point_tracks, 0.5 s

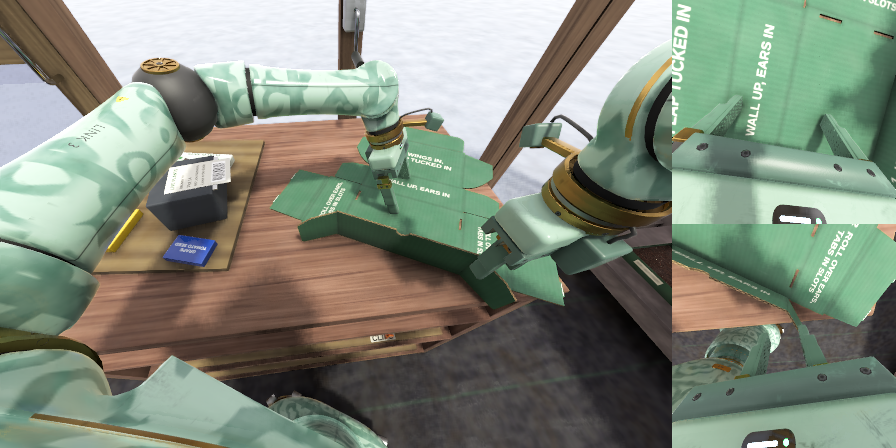R 211 52 293, -1 57 82, 97 -20 15, 40. L 144 -77 505, 38 68 63, -38 74 -56, 110. Base. Camera 373, 0 -61 -80
0: (579.7, 204.7, 0.194)
1: (476.7, 268.4, 0.289)
2: (516.0, 257.9, 0.297)
10: (386.1, 140.4, 0.429)
11: (391.8, 209.0, 0.469)
12: (404.7, 171.3, 0.541)
base: (0.000, 0.000, 0.000)

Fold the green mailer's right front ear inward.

0: (637.9, 237.0, 0.180)
1: (507.4, 287.7, 0.278)
2: (558.3, 292.7, 0.274)
10: (385.9, 145.9, 0.437)
11: (391.3, 212.8, 0.478)
12: (404.2, 174.7, 0.549)
